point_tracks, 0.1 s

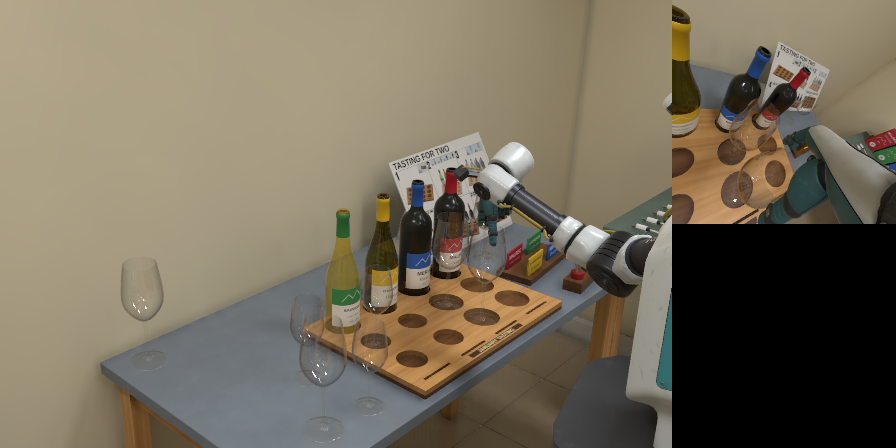R 347 15 1875, 0 92 39, -1 -39 92, 96, tips 15 -10 124, 23 103 125, 6 103 126, -10 40 65, -21 39 59. Base. Camera 989, 0 -92 -39
0: (491.5, 179.8, 1.828)
1: (492.4, 239.9, 1.821)
2: (483.0, 219.6, 1.928)
3: (0.015, -0.010, 0.124)
4: (0.023, 0.103, 0.125)
5: (0.006, 0.103, 0.126)
6: (-0.010, 0.040, 0.065)
7: (-0.021, 0.039, 0.059)
base: (0.000, 0.000, 0.000)

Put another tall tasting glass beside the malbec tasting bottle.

0: (489.6, 169.3, 1.814)
1: (490.4, 229.9, 1.808)
2: (481.5, 210.0, 1.914)
6: (-0.010, 0.040, 0.066)
base: (0.000, 0.000, -0.001)
